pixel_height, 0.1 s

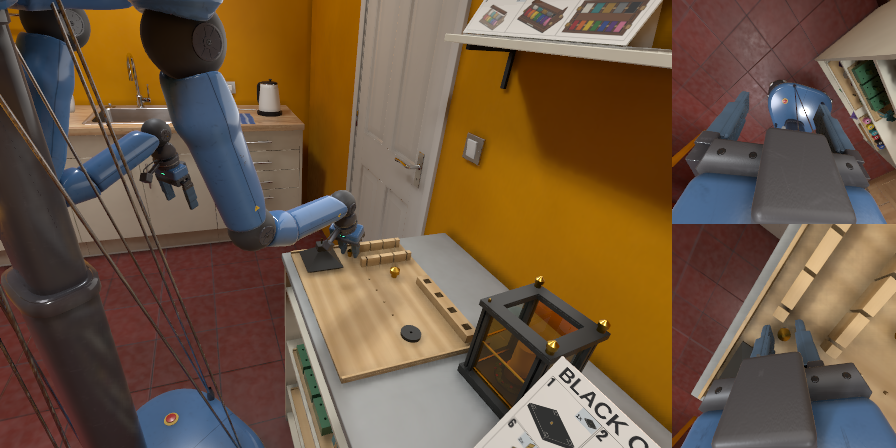R 86 642 996, 18 91 36, 89 0 -45, 32. L -447 513 1037, 10 98 18, 86 0 -51, 94. Base. Camera 671, 3 48 88, 100 -6 0

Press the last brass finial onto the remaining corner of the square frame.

R349250028500500500468 B500500500
